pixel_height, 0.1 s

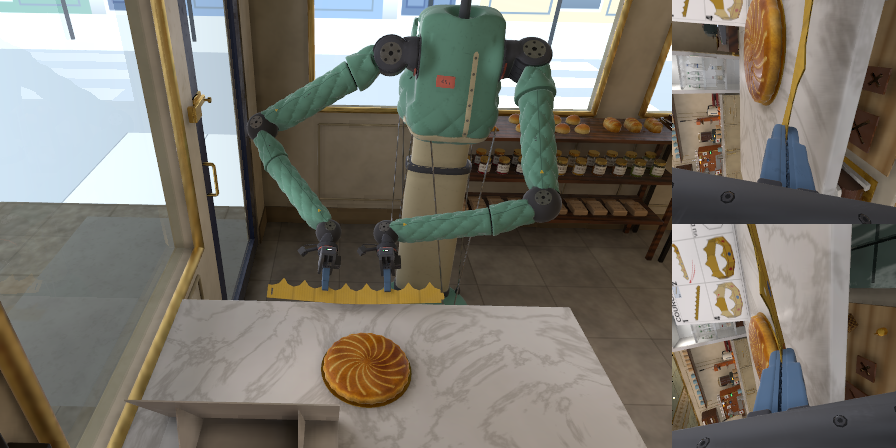R -21 1026 1200, -4 40 -92, -13 91 40, 0. L 177 1023 1191, -3 40 -92, 15 91 39, 0. Base. Camera 1083, 1 55 84, 100 -1 0

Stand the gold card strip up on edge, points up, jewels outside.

R330284063511493515499 L393286071510508486499 B500500500
